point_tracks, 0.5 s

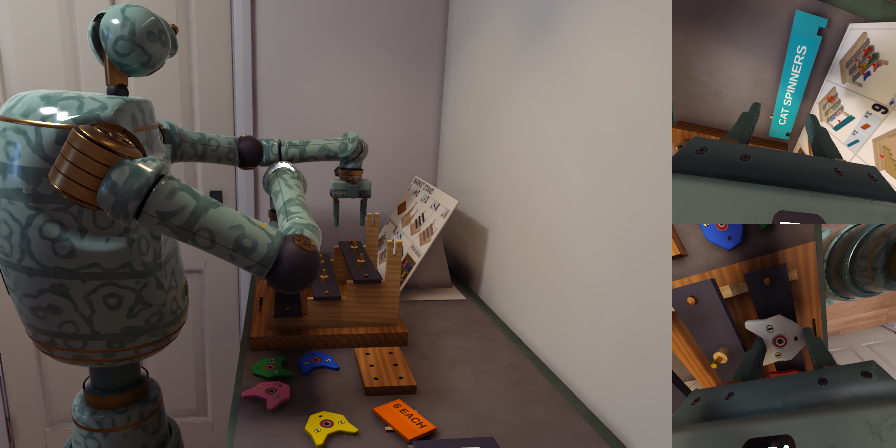R -109 120 1106, -2 97 24, -99 0 -11, 53. L 39 -7 1481, -2 97 24, 99 -1 15, 63. Base. Camera 504, 2 -97 -24
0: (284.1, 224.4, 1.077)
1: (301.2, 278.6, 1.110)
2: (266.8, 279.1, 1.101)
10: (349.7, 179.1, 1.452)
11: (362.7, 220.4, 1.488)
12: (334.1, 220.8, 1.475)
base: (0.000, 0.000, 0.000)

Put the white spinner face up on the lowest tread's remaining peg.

0: (284.4, 231.4, 1.081)
1: (299.1, 285.3, 1.113)
2: (269.4, 285.7, 1.105)
